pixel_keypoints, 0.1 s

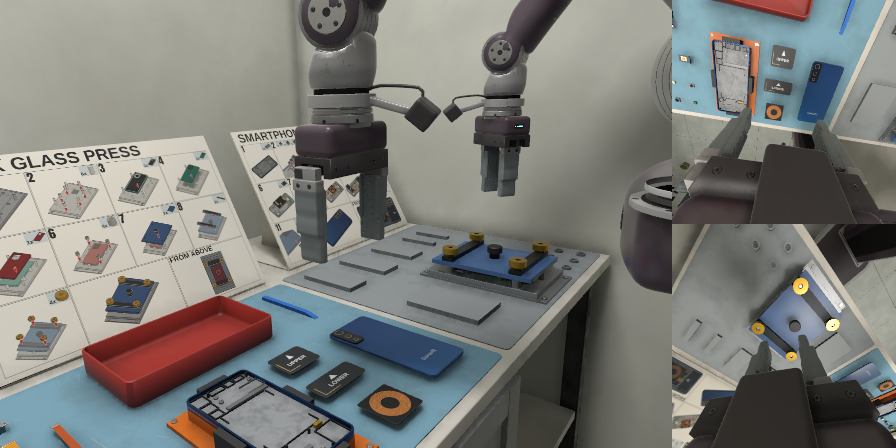R 286 -66 852, 3 97 25, 27 24 -93, 40. L 10 15 523, 3 97 26, 65 -22 73, 88. Base. Camera 322, -4 -97 -25

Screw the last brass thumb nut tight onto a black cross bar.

done
